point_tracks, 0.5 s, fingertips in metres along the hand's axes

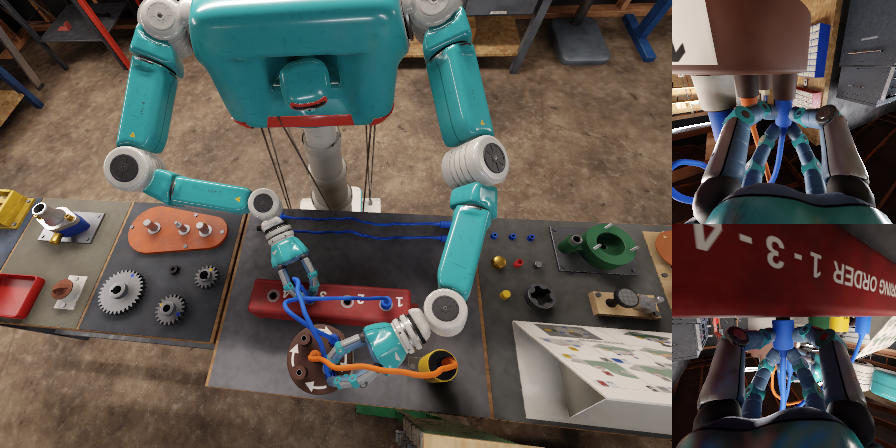R -62 151 692, 43 90 -6, 69 -38 -62, 17, tips 0 -20 122, 19 0 123, 0 10 121, -12 0 122. L -4 252 539, -87 49 3, 47 82 32, 15, tips 0 15 122, 17 0 123, 0 -13 123, -11 0 124. Base. Camera 1628, -8 -46 -89
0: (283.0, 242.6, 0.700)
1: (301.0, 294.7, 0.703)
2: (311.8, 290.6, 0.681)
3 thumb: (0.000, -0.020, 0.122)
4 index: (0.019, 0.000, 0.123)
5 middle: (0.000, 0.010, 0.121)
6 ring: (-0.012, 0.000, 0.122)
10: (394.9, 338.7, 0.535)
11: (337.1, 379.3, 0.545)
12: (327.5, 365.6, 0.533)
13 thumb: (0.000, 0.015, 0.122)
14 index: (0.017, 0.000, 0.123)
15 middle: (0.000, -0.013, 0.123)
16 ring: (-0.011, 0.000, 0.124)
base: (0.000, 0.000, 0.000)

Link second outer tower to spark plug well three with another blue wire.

0: (283.9, 246.1, 0.713)
1: (304.3, 296.3, 0.710)
2: (310.4, 293.8, 0.697)
3 thumb: (0.000, 0.002, 0.110)
4 index: (-0.011, 0.000, 0.103)
5 middle: (0.000, -0.018, 0.100)
6 ring: (0.017, 0.000, 0.101)
10: (395.0, 339.5, 0.535)
11: (335.1, 376.9, 0.542)
12: (329.5, 368.8, 0.536)
13 thumb: (0.000, -0.004, 0.110)
14 index: (-0.014, 0.000, 0.102)
15 middle: (0.000, 0.016, 0.101)
16 ring: (0.021, 0.000, 0.100)
